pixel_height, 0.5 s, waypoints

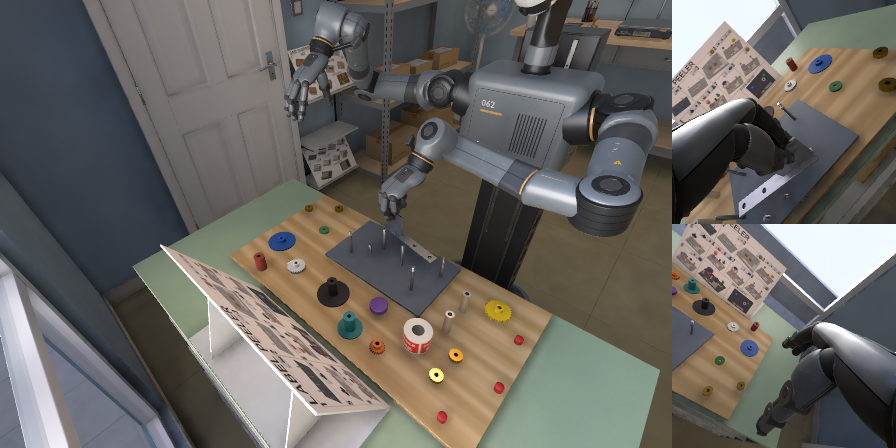R -82 336 903, 0 100 0, -71 0 -71, 96, tips 17 -13 122, 29 106 123, 6 107 125, -18 107 121. L 113 550 698, -2 100 -2, 87 2 50, 0, tips 17 -40 123, 24 -54 124, 6 -53 125, -13 -42 57. Base. Camera 662, -4 64 77, 100 6 0

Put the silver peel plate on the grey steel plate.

R313108326 L387209109496477503500t506462478i498521490m500520488r500500500 B500500500
